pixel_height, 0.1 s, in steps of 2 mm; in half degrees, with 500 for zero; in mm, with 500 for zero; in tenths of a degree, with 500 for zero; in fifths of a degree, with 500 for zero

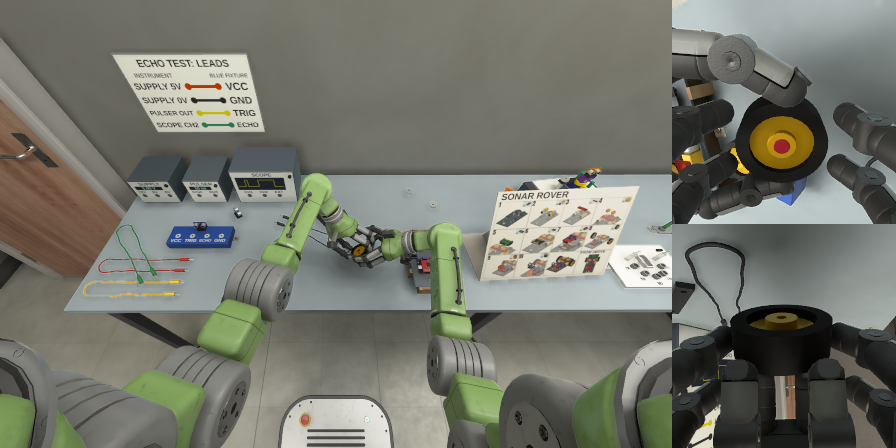R 69 687 444, -82 53 23, -29 -5 -96, 51, tips 19 -34 146, 18 33 147, -18 45 147, -18 -45 147. L 69 699 443, 49 85 -19, -82 52 23, 58, tips 18 36 146, 18 -37 146, -18 -37 147, -18 37 147. Base. Head 0 52. Camera 1599, 0 79 62, 100 0 0

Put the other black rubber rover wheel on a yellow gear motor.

R357247456500500500486t500508499i500489498m500500500r500500500 L354244461500500500499t500500500i500500500m500500500 B500500500
